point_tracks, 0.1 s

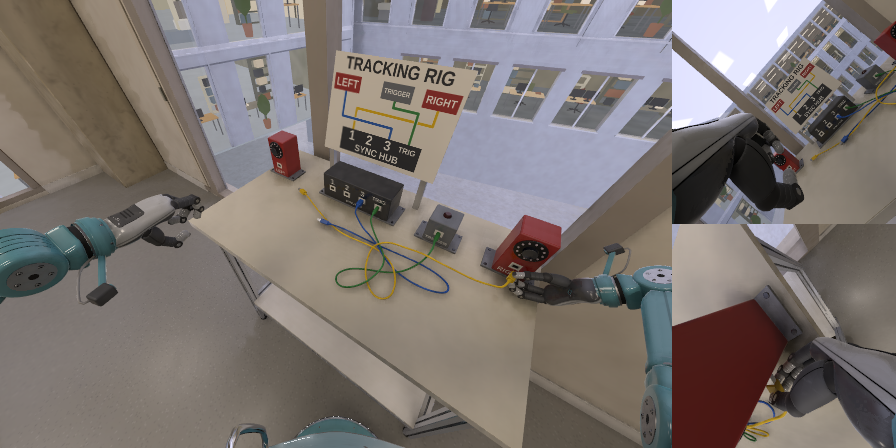R 447 137 588, -91 -27 33, 4 72 69, 9, tips 15 34 124, 23 58 124, 6 58 125. L -291 3 488, 24 19 95, -50 87 -5, 16, tips 17 -25 107, 17 -68 108, 6 -43 74. Base. Head 0 46. Camera 570, 0 -70 -72
0: (574.6, 295.8, 0.549)
1: (517.6, 274.6, 0.578)
2: (512.0, 281.2, 0.598)
3: (0.015, 0.034, 0.124)
4: (0.023, 0.058, 0.124)
5: (0.006, 0.058, 0.125)
10: (132.8, 209.8, 0.374)
11: (189.4, 231.8, 0.487)
12: (198.6, 216.7, 0.489)
13: (0.017, -0.025, 0.107)
14: (0.017, -0.068, 0.108)
15: (0.006, -0.043, 0.074)
base: (0.000, 0.000, 0.000)
head: (0.001, 0.802)

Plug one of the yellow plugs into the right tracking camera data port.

0: (574.7, 295.9, 0.549)
1: (516.9, 275.7, 0.581)
2: (512.9, 280.3, 0.595)
3: (0.016, 0.048, 0.119)
4: (0.023, 0.052, 0.123)
5: (0.006, 0.051, 0.122)
10: (132.8, 209.8, 0.374)
11: (189.4, 231.9, 0.487)
12: (198.7, 216.7, 0.489)
14: (0.017, -0.068, 0.107)
15: (0.006, -0.044, 0.074)
